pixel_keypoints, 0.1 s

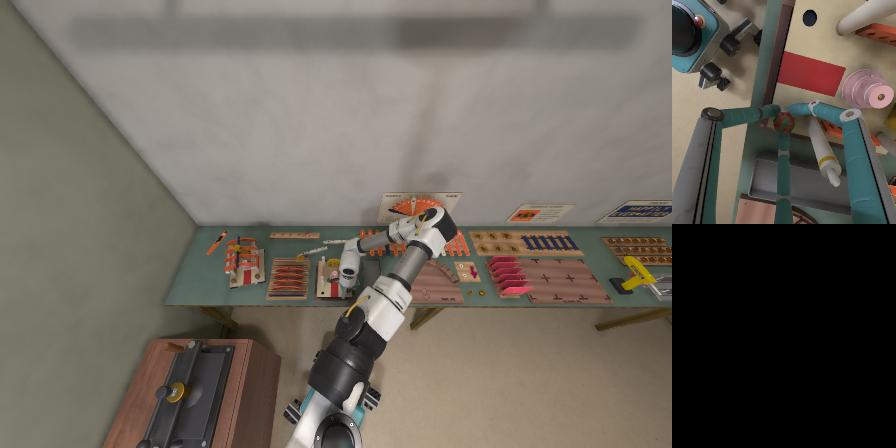R 48 339 1121, -2 62 78, 28 -75 60, 12, tips 0 -11 198, 10 6 198, -12 6 197. Base. Head -59 53. Camera 1150, 0 -60 -80

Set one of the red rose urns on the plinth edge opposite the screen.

R511584500509602504509597496t500504499i495499499m509495497 B500500500 E501500
